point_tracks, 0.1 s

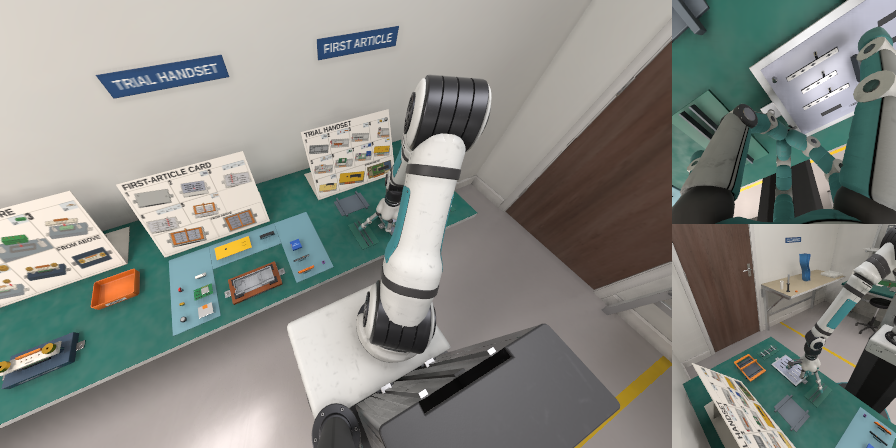R 210 1 954, 3 56 82, 50 70 -50, 2, tips 0 -8 133, 105 -34 135, 6 7 134, -6 8 133, -106 -34 135. Base. Camera 816, 0 -57 -82
0: (390.4, 205.0, 0.855)
1: (384.0, 221.3, 0.959)
2: (387.3, 225.1, 0.948)
3: (0.000, -0.008, 0.133)
4: (0.105, -0.034, 0.135)
5: (0.006, 0.007, 0.134)
6: (-0.006, 0.008, 0.133)
7: (-0.106, -0.034, 0.135)
base: (0.000, 0.000, 0.000)

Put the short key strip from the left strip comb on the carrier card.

0: (401.6, 204.1, 0.861)
1: (394.6, 220.6, 0.965)
2: (397.9, 224.0, 0.955)
3: (0.000, -0.006, 0.132)
4: (0.106, -0.035, 0.135)
5: (0.004, 0.006, 0.132)
6: (-0.005, 0.006, 0.132)
